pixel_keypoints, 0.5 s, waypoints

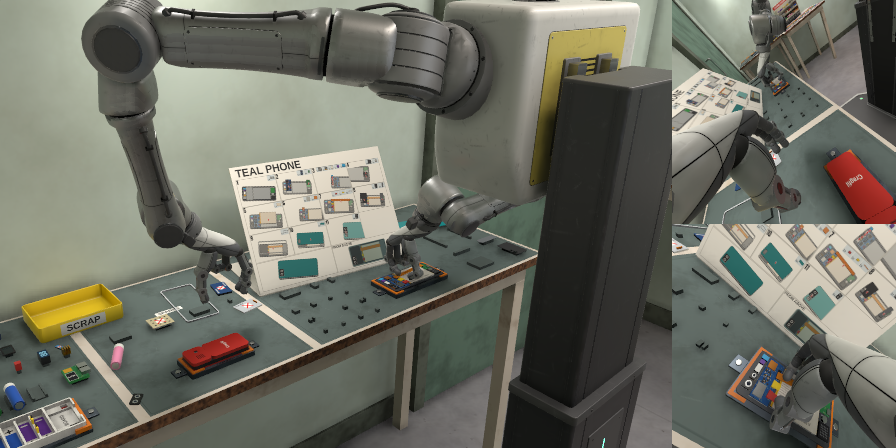R 162 124 1523, 8 97 25, -63 -15 77, 13, tips 16 29 122, 18 69 122, 7 47 80, -11 43 71. L -222 134 1275, -2 93 37, -77 22 -59, 63, tips 12 -11 134, 25 -91 135, 6 -90 135, -11 -43 72. Base. Camera 697, 2 -93 -37

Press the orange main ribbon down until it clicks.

R564504501573580499561574503t500500500i497514505m500500500r500500500 L385516501368609499407590502t500500500i500500500m500500500r500500500 B500500500
